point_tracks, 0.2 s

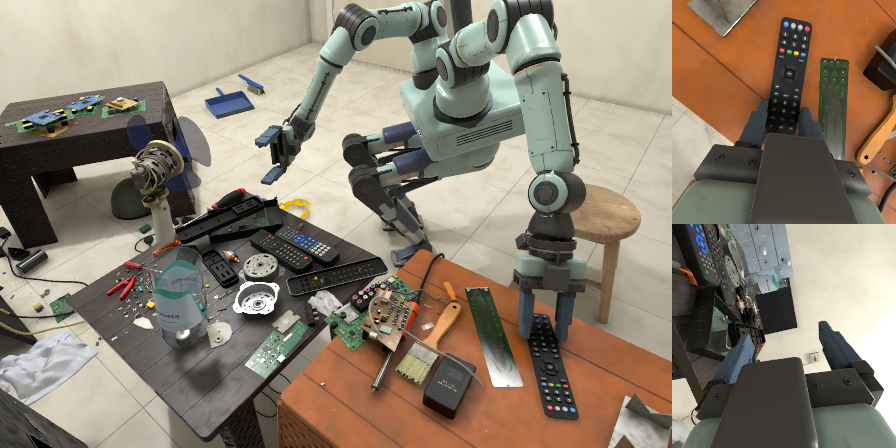R -174 -152 1067, -34 55 -76, -3 -81 -58, 94. L 336 173 707, -4 99 12, -99 -5 14, 45. Camera 1091, -5 -78 -63
0: (285.1, 141.1, 1.158)
1: (267.0, 181.3, 1.100)
2: (261.3, 139.6, 1.034)
10: (548.8, 257.1, 0.692)
11: (520.6, 327.8, 0.711)
12: (563.0, 331.4, 0.702)

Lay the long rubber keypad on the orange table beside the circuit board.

0: (284.9, 141.1, 1.158)
1: (266.9, 181.3, 1.100)
2: (261.2, 139.7, 1.034)
10: (548.0, 257.5, 0.693)
11: (516.3, 327.8, 0.713)
12: (565.8, 331.9, 0.702)
